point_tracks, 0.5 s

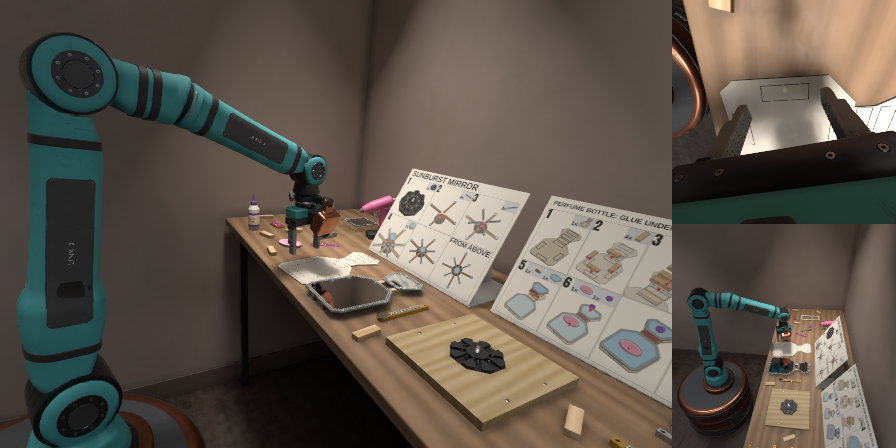R -89 66 1081, -6 96 27, 70 -15 70, 79. Base. Camera 408, 6 -96 -27
0: (305.4, 205.1, 1.049)
1: (290.5, 249.3, 1.047)
2: (316.6, 242.6, 1.115)
base: (0.000, 0.000, 0.000)

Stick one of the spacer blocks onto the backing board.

0: (301.9, 201.9, 0.989)
1: (300.2, 251.4, 0.973)
2: (300.7, 239.4, 1.068)
